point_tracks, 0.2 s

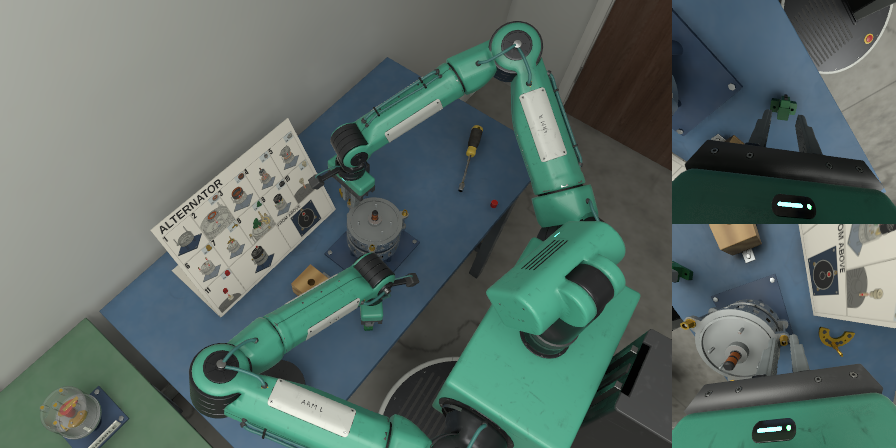R 36 -62 1349, 2 50 87, -67 -64 38, 18. L 77 210 1316, 1 51 86, 4 86 -51, 36. Camera 1306, -2 -50 -87
0: (350.1, 168.7, 1.245)
1: (355.3, 202.4, 1.342)
2: (344.6, 192.7, 1.357)
10: (369.7, 291.7, 1.213)
11: (368.5, 323.4, 1.302)
12: (366.8, 301.1, 1.331)

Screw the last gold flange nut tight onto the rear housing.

0: (350.0, 169.3, 1.246)
1: (356.2, 203.2, 1.342)
2: (343.4, 192.3, 1.358)
10: (369.5, 291.7, 1.213)
11: (368.3, 323.5, 1.302)
12: (366.6, 301.1, 1.331)
